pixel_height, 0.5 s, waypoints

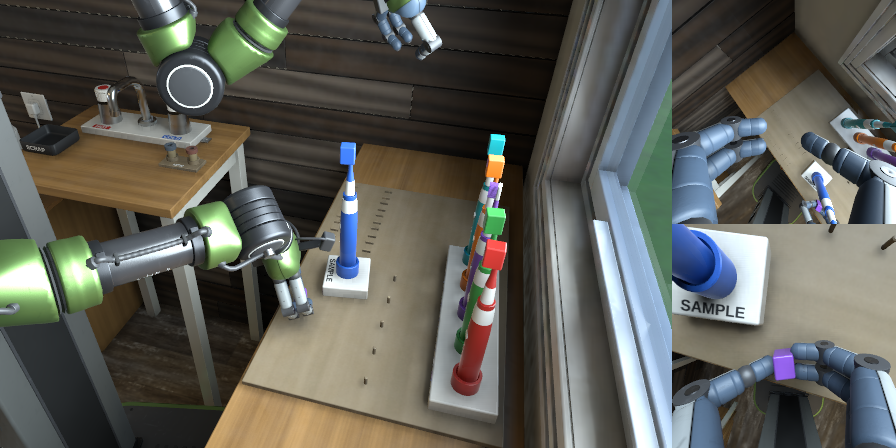R -49 604 599, 25 97 3, 11 0 -99, 14, tips 0 -16 128, 12 15 130, -12 15 130. L 127 275 843, 29 90 34, 52 15 -84, 33, tips 0 25 129, 12 -25 130, -12 -25 131. Base. Camera 623, 1 60 80, 100 -1 0

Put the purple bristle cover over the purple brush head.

R364236185491514493486t500504498i500496498m500496499 L411051349500500500501t500500500i500500500m500500500 B500500500
